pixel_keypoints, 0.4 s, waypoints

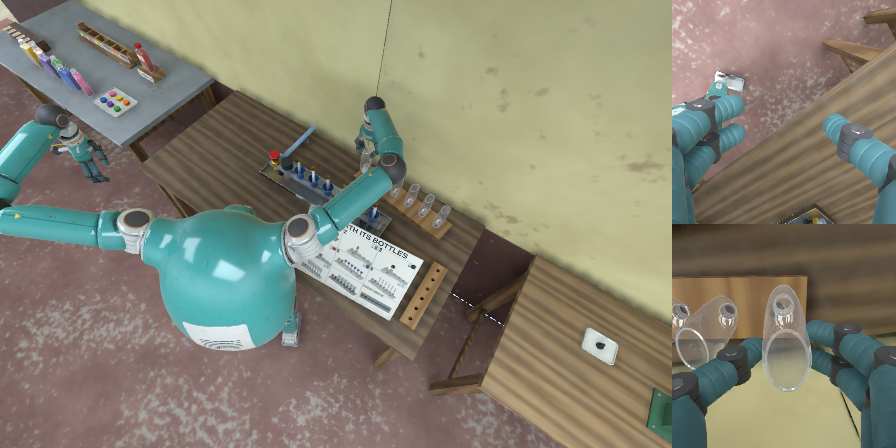R 130 -297 1347, -2 48 88, -75 -58 30, 28, tips 0 -22 145, 12 23 146, -12 23 147. L -790 -183 1111, -3 48 88, -21 -86 46, 56, tips 0 37 145, 12 -36 147, -12 -36 147. Base. Camera 1219, 3 -48 -88

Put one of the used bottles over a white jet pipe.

R515351452517386460509384452t500509497i500494498m500492498 L245382500270403502267434498t500500500i500500500m500500500
